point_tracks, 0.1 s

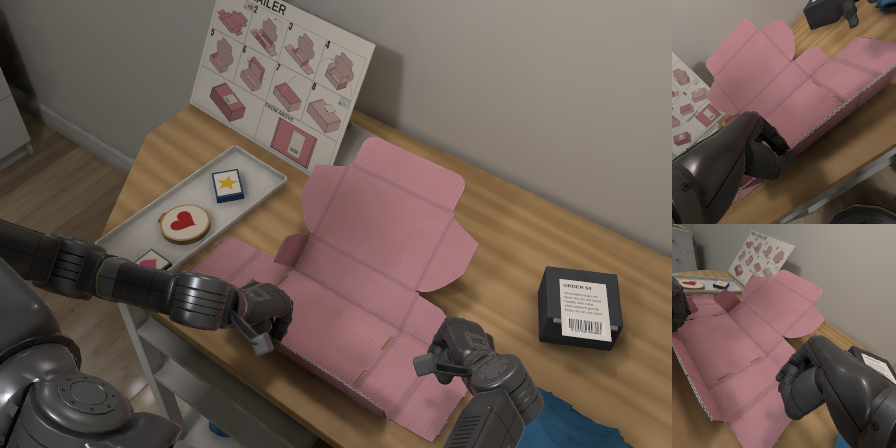R 146 207 1105, -33 47 82, 13 -84 53, 0, tips 21 44 81, 17 48 124, 7 43 75, -10 40 66, -22 39 60. L -101 186 1172, 2 68 74, -68 55 -49, 0, tips 15 -41 123, 17 -53 124, 4 -52 125, -12 -50 121, -28 -50 109. Base. Camera 1047, -1 -68 -74
0: (468.5, 331.1, 1.007)
1: (430.6, 364.8, 1.100)
2: (431.3, 352.5, 1.110)
3: (0.021, 0.044, 0.081)
4: (0.017, 0.048, 0.124)
5: (0.007, 0.043, 0.075)
6: (-0.010, 0.040, 0.066)
7: (-0.022, 0.039, 0.060)
10: (266.5, 293.1, 1.083)
11: (268.3, 341.9, 1.167)
12: (277.2, 334.1, 1.177)
13: (0.015, -0.041, 0.123)
14: (0.017, -0.053, 0.124)
15: (0.004, -0.052, 0.125)
16: (-0.012, -0.050, 0.121)
17: (-0.028, -0.050, 0.109)
base: (0.000, 0.000, 0.000)

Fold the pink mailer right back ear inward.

0: (484.8, 320.6, 1.054)
1: (443.0, 354.2, 1.143)
2: (443.9, 342.7, 1.154)
3: (0.022, 0.045, 0.080)
7: (-0.022, 0.038, 0.060)
10: (265.2, 294.7, 1.083)
11: (266.9, 343.6, 1.166)
12: (275.9, 335.7, 1.176)
13: (0.018, -0.071, 0.107)
14: (0.020, -0.036, 0.116)
15: (0.005, -0.044, 0.120)
16: (-0.012, -0.047, 0.120)
17: (-0.027, -0.050, 0.109)
